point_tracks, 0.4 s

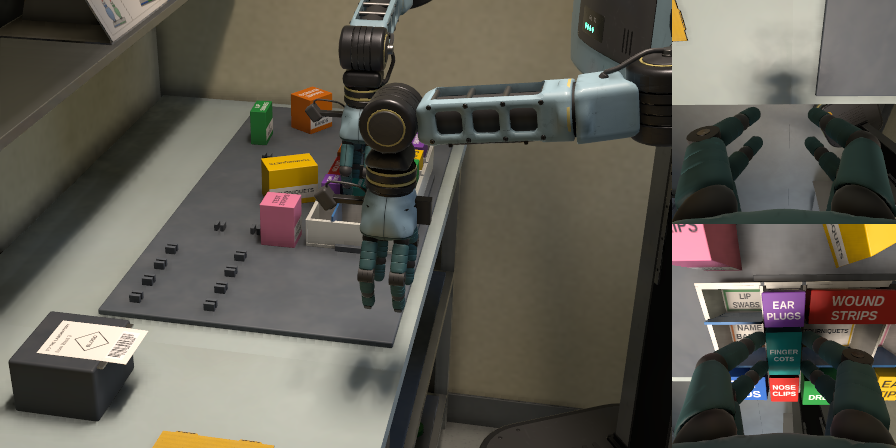R 43 -66 1760, 0 90 43, 20 -43 88, 35, tips 19 -26 131, 19 25 131, -19 26 131, -19 -25 131. L 65 76 1362, 0 90 44, 22 -43 87, 49, tips 19 32 131, 19 -32 131, -19 -32 131, -19 32 131. Base. Camera 810, 0 -89 -45
0: (362.4, 110.2, 1.708)
1: (358.6, 188.3, 1.736)
2: (364.9, 174.8, 1.784)
3: (0.019, -0.026, 0.131)
4: (0.019, 0.025, 0.131)
5: (-0.019, 0.026, 0.131)
6: (-0.019, -0.025, 0.131)
10: (389.7, 196.5, 1.309)
11: (392.4, 271.6, 1.392)
12: (382.5, 298.5, 1.332)
13: (0.019, 0.032, 0.131)
14: (0.019, -0.032, 0.131)
15: (-0.019, -0.032, 0.131)
16: (-0.019, 0.032, 0.131)
base: (0.000, 0.000, 0.000)

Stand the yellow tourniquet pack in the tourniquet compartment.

0: (349.1, 87.3, 1.709)
1: (354.5, 172.6, 1.712)
2: (343.5, 146.3, 1.810)
3: (0.019, -0.054, 0.131)
4: (0.019, 0.054, 0.131)
5: (-0.019, 0.055, 0.131)
6: (-0.019, -0.054, 0.131)
10: (389.8, 196.5, 1.309)
11: (392.5, 271.6, 1.392)
12: (382.5, 298.5, 1.332)
14: (0.019, -0.033, 0.131)
